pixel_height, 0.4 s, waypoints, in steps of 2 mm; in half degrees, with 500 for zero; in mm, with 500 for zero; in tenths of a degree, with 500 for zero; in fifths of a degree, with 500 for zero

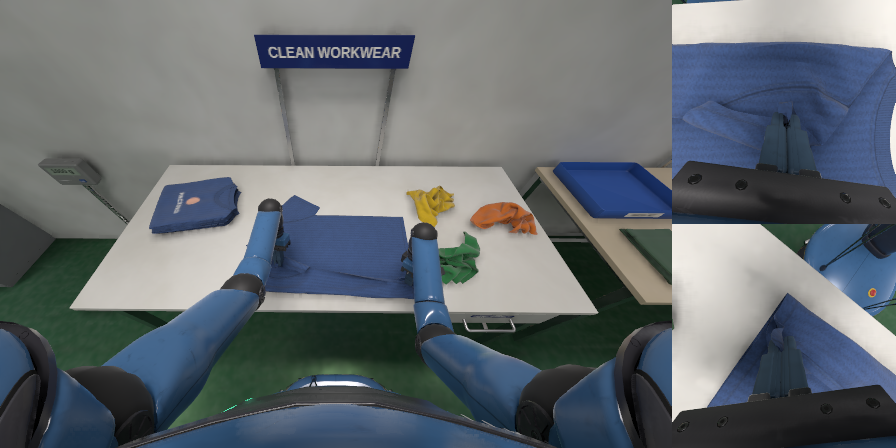R 272 813 373, 0 97 -24, -71 -17 -69, 4. L -219 799 445, 0 93 -35, -97 8 22, 5. Base. Head 0 52. Camera 1676, 0 79 62, 100 0 0

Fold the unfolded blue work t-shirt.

R408274434509504499541 L279252441512500500540 B500500500
